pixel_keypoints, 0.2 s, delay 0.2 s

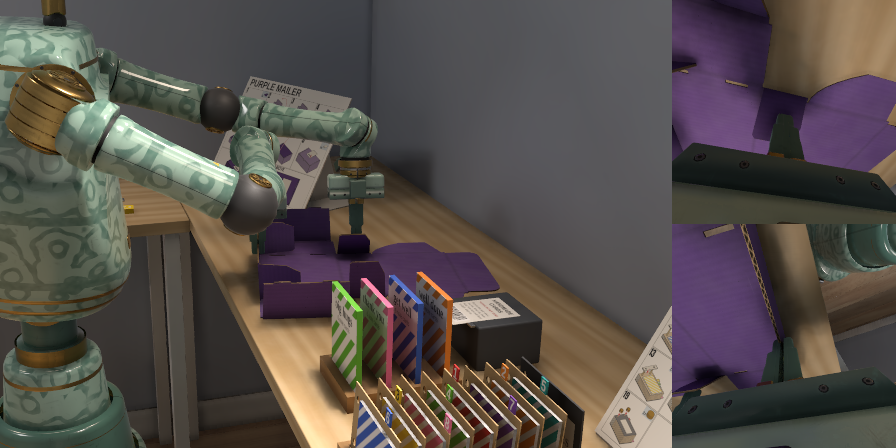R -151 43 1748, -1 86 51, -99 4 -9, 3. L 42 18 1848, 2 99 16, 99 -4 10, 0. Base. Camera 647, 1 -95 -31

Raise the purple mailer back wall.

R420459502425539501416539502 L517424504531511496508512495 B500500500
